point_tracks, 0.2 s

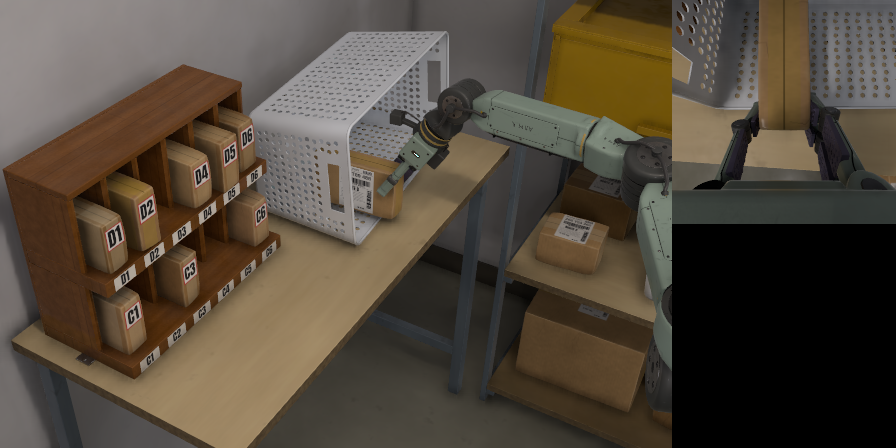R 110 -86 1728, -47 54 70, 46 -53 71, 48. Base. Camera 1037, 1 -81 -59
0: (423.4, 142.9, 1.644)
1: (383.4, 188.1, 1.703)
2: (397.8, 171.1, 1.752)
base: (0.000, 0.000, 0.000)

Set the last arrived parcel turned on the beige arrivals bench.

0: (449.8, 146.5, 1.621)
1: (409.0, 190.9, 1.683)
2: (420.9, 176.1, 1.726)
